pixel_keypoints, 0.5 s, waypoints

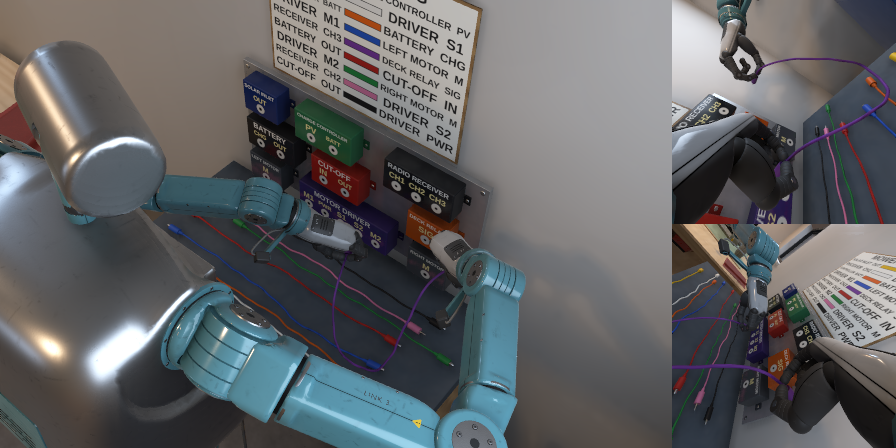R 192 77 1367, 13 37 92, -44 -81 38, 0, tips 17 37 106, 19 53 108, 6 45 65. L 25 65 1510, 32 46 83, -93 0 36, 0, tips 18 -36 106, 19 -53 108, 7 -44 66. Base. Camera 1308, 0 -67 -74

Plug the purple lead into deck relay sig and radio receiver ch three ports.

R633504480620537487611526483t500504498i500497499m500500500 L537505473558557468569562462t500496498i501504497m500500500 B500500500
